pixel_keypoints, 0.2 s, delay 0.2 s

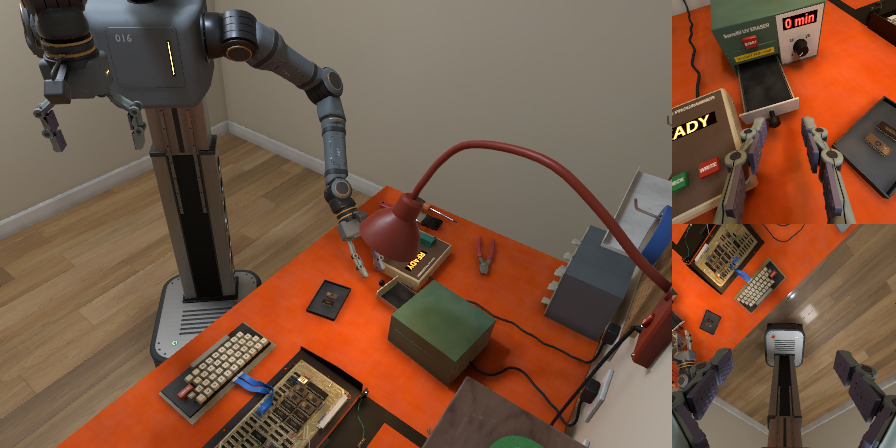R -369 -120 734, -4 78 62, -99 5 -13, 106. L 97 118 1270, 40 91 -13, -87 34 -35, 40. Camera 1704, 4 -78 -62

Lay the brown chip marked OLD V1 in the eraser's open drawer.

R243274500 L518496490504561500527562476
